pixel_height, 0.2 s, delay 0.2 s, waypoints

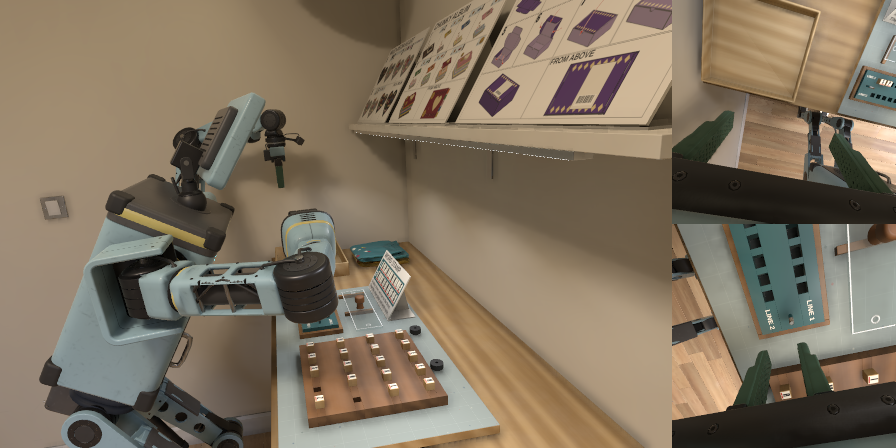R -94 447 986, 0 100 0, 99 0 15, 32. L -208 202 1472, 0 100 0, 16 0 -99, 110. Base. Camera 554, -2 24 97, 100 8 0

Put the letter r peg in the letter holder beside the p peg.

R308326092500499501500 L280181352500500500500 B500501500
